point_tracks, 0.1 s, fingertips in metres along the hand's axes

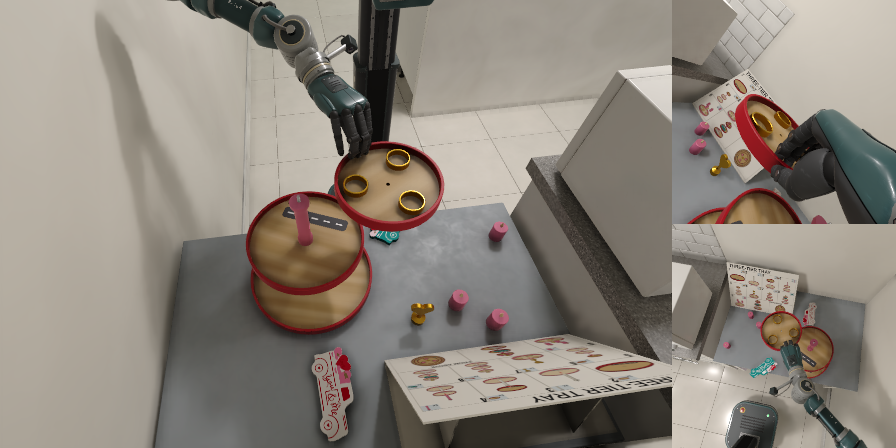R 44 -142 671, 23 85 47, 55 28 -79, 0, tips 16 38 123, 21 53 126, 5 52 125, -12 57 121, -27 50 110. Base. Camera 1579, -3 -58 -81
0: (344.0, 80.7, 0.615)
1: (355.1, 146.7, 0.679)
2: (361.5, 147.9, 0.663)
3 thumb: (0.016, 0.038, 0.123)
4 index: (0.021, 0.053, 0.126)
5 middle: (0.005, 0.052, 0.125)
6 ring: (-0.012, 0.057, 0.121)
7 little: (-0.027, 0.050, 0.110)
base: (0.000, 0.000, 0.000)

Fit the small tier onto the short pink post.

0: (320.0, 74.8, 0.600)
1: (334.8, 142.6, 0.664)
2: (341.2, 143.6, 0.648)
3 thumb: (0.018, 0.071, 0.105)
4 index: (0.019, 0.031, 0.114)
5 middle: (0.005, 0.042, 0.120)
6 ring: (-0.012, 0.054, 0.119)
